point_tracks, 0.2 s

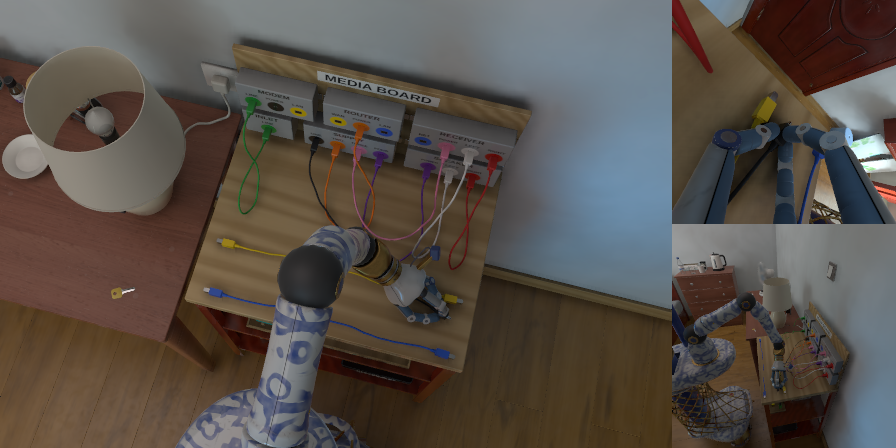R 212 179 1475, 69 55 47, -19 77 -61, 8, tips 0 -14 146, 7 4 143, -11 8 145. Base. Camera 2248, 0 -33 -94
0: (400.0, 280.3, 1.418)
1: (438.7, 304.2, 1.483)
2: (437.3, 315.6, 1.466)
3: (0.000, -0.014, 0.146)
4: (0.007, 0.004, 0.143)
5: (-0.011, 0.008, 0.145)
base: (0.000, 0.000, 0.000)

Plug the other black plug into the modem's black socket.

0: (400.0, 280.3, 1.418)
1: (438.5, 305.8, 1.481)
2: (437.5, 314.0, 1.469)
3: (0.000, -0.009, 0.143)
4: (0.005, 0.003, 0.142)
5: (-0.005, 0.002, 0.141)
